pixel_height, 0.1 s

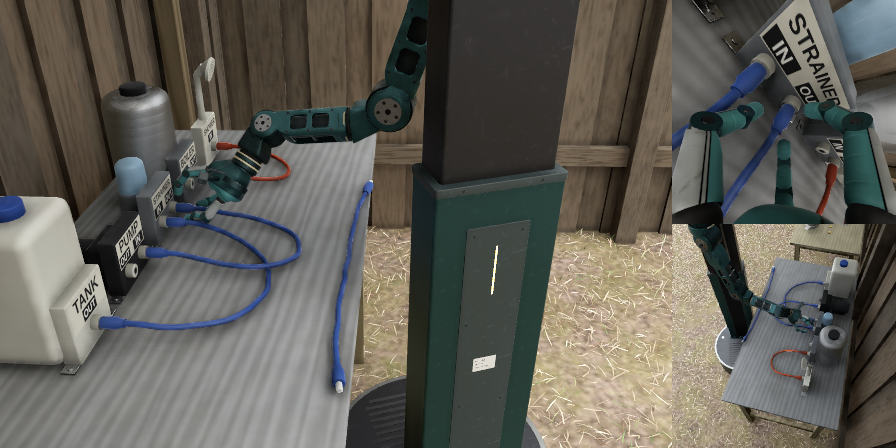R -334 635 1228, -81 56 17, -9 -42 90, 56, tips 0 -36 153, 31 18 152, -32 18 152. Base. Camera 686, -1 49 87, 100 3 0

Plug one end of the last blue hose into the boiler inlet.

R191199061500500500501t500499500i501500500m500500500
